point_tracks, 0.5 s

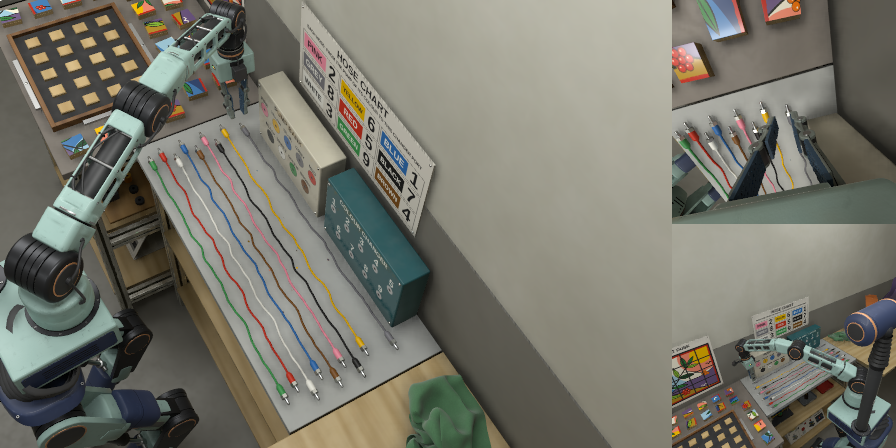R -254 -299 1950, -2 62 78, 86 -39 33, 24. Base. Camera 1543, 6 -56 -83
0: (232.1, 70.5, 1.856)
1: (228.3, 109.7, 1.943)
2: (243.7, 104.0, 1.957)
base: (0.000, 0.000, 0.000)

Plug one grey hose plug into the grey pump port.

0: (233.7, 72.8, 1.863)
1: (230.1, 111.7, 1.950)
2: (245.4, 106.0, 1.964)
